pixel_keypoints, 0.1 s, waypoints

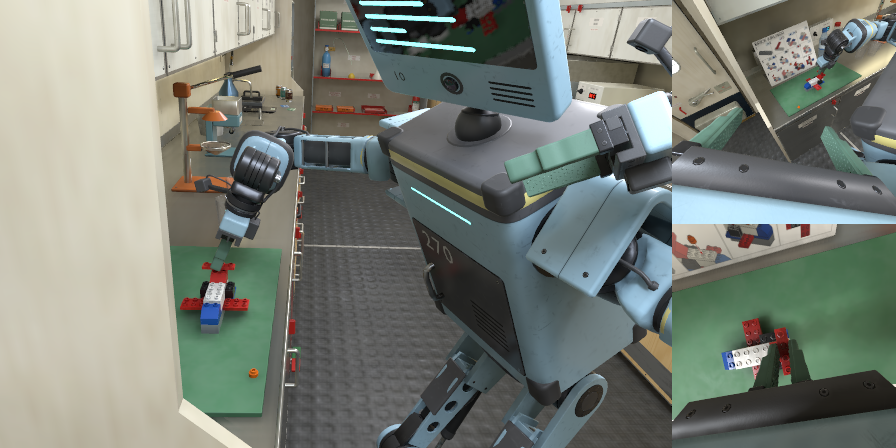R -235 74 961, -43 84 34, -5 -39 92, 15. L 194 -46 483, -84 31 45, 48 5 87, 110. Base. Camera 551, 5 -92 -39

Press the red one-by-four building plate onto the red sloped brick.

R404479500382559507384552493 B500500500
